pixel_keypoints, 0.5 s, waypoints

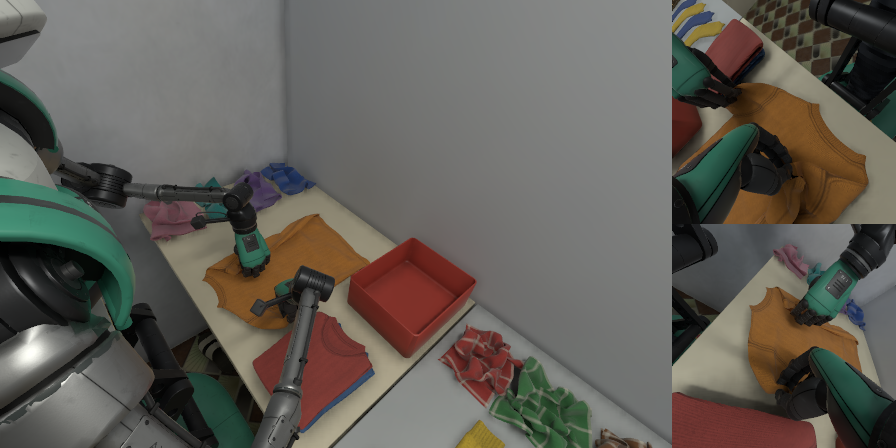R -112 224 770, -2 82 57, -52 -49 70, 0, tips 16 43 122, 20 58 124, 4 58 124, -13 55 122, -28 57 109. L -250 118 879, -31 47 83, -50 -82 28, 0, tips 16 -45 122, 20 -58 125, 4 -55 124, -13 -53 122, -28 -55 109. Base. Camera 707, 8 -77 -63

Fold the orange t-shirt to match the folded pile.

R449583500454640503452635497t501511495i500493498m500498500l500501500 L412537498406554502412574494t499516503i500495501m500491502r500488500l500488500 B500500500
